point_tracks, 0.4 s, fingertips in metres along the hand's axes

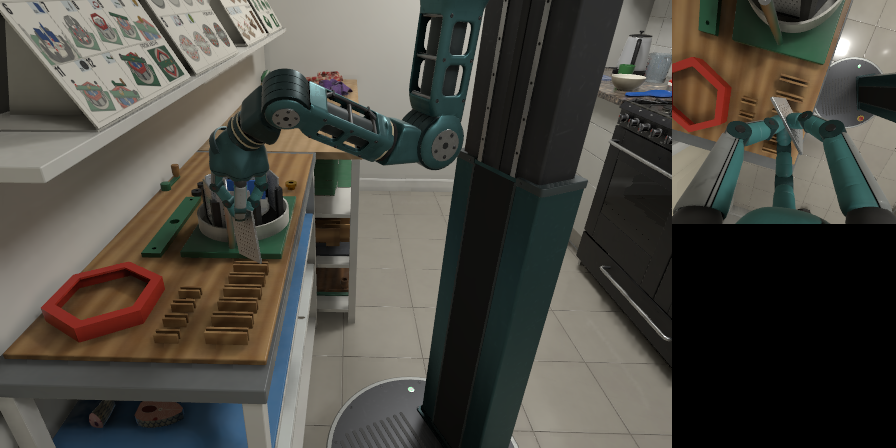R -170 -23 772, -15 75 65, 94 31 -14, 0, tips 0 -6 151, 10 6 152, -6 3 152. Base. Camera 527, 0 -88 -47
0: (238.4, 152.1, 0.694)
1: (233.1, 208.4, 0.773)
2: (243.4, 211.9, 0.770)
3 thumb: (0.000, -0.006, 0.151)
4 index: (0.010, 0.006, 0.152)
5 middle: (-0.006, 0.003, 0.152)
base: (0.000, 0.000, 0.000)

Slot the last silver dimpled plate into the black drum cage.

0: (236.6, 123.5, 0.752)
1: (242.4, 173.8, 0.847)
2: (254.3, 182.7, 0.827)
3 thumb: (0.000, 0.013, 0.139)
4 index: (-0.017, -0.009, 0.133)
5 middle: (0.018, -0.011, 0.132)
